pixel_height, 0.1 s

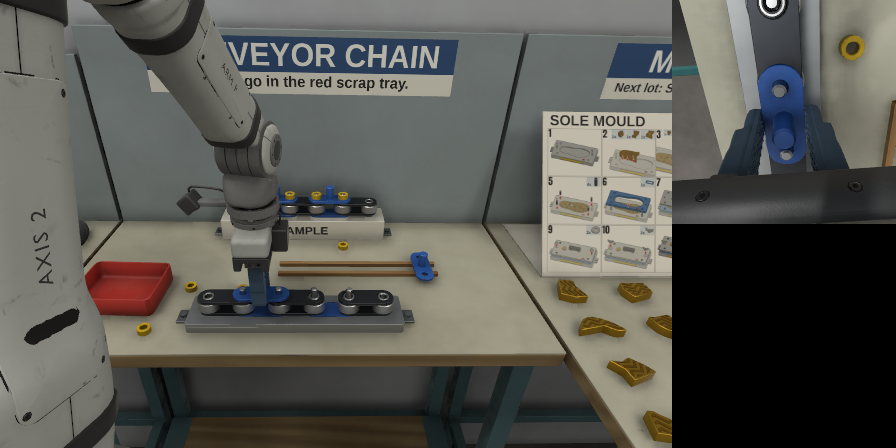R -106 401 496, 0 100 0, -3 0 100, 31. Camera 457, 1 50 87, 100 -2 0

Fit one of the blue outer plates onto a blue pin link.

R260288056500500500515
